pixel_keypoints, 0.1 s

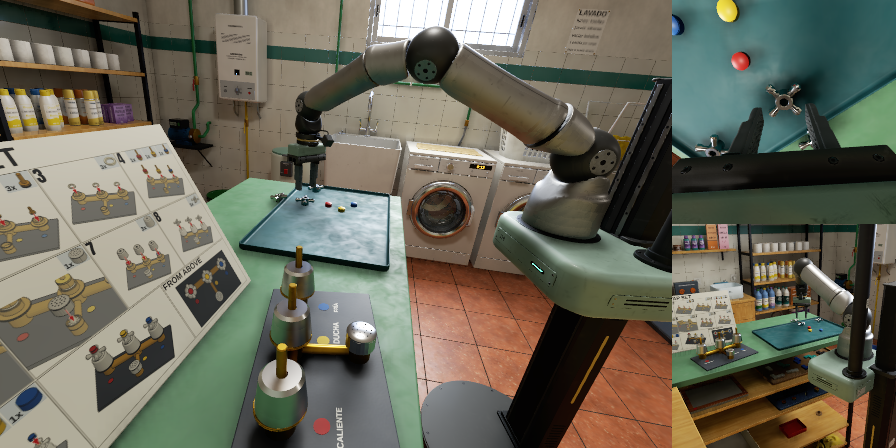R -91 -119 954, -8 92 39, -67 24 -70, 46. Base. Camera 1210, 8 -92 -39

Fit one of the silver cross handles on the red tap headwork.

R471392510 B500500500
